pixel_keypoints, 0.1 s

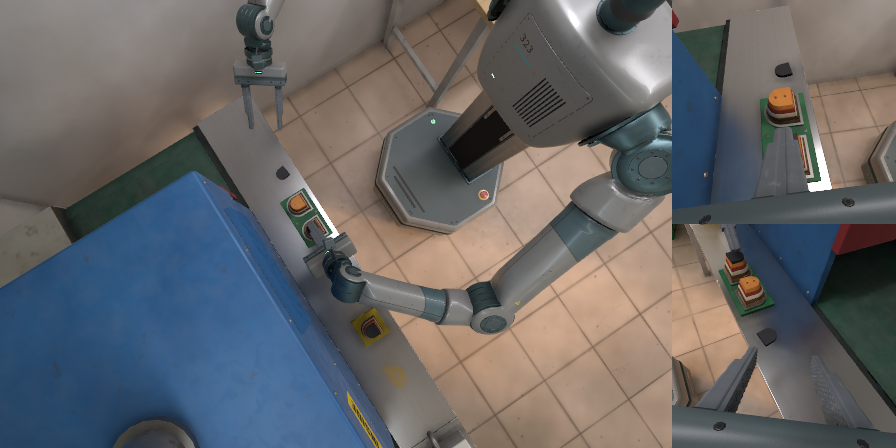R -199 -283 1038, -3 75 66, -100 -4 -1, 68. L -68 9 1053, -38 -51 77, 84 -54 6, 0. Base. Camera 1143, 1 -10 -100

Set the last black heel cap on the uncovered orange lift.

R425286501445351501414349501 L489537494483493496467510494 B500500500
